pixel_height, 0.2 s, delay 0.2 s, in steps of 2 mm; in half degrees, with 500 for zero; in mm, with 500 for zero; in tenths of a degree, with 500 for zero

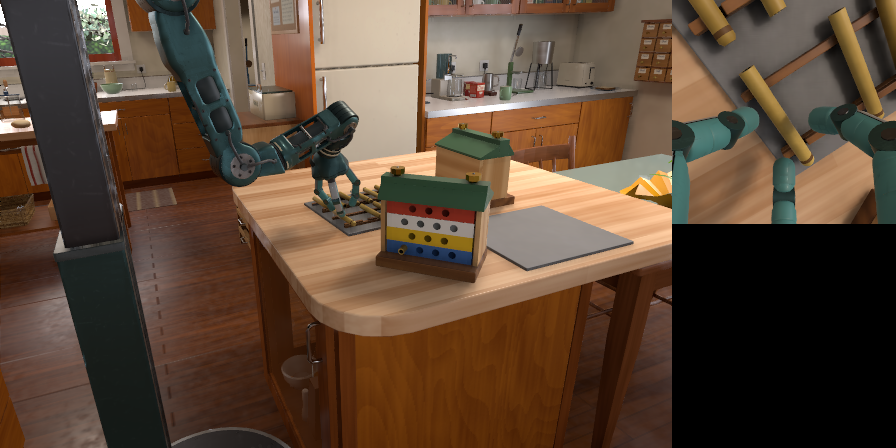R 1 413 1171, 23 97 11, 82 -13 -55, 43, tips 0 -30 153, 26 15 153, -26 15 153. Base. Camera 1377, -1 37 93, 100 3 0

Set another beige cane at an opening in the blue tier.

R341206481500500500499i500500500m500500500 B500500500
